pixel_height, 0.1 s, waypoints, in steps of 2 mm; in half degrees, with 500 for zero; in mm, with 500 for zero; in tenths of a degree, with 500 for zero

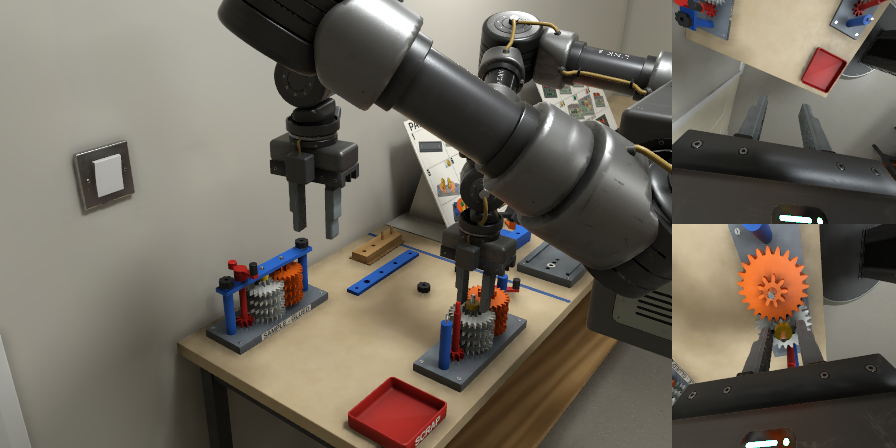R 219 584 942, 0 100 0, 77 0 -64, 32. L -34 389 827, 0 100 0, 87 0 -50, 41. Base. Camera 1487, -1 42 91, 100 2 0

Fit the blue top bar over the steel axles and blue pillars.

R473296455500501500500 L315224549500500499500
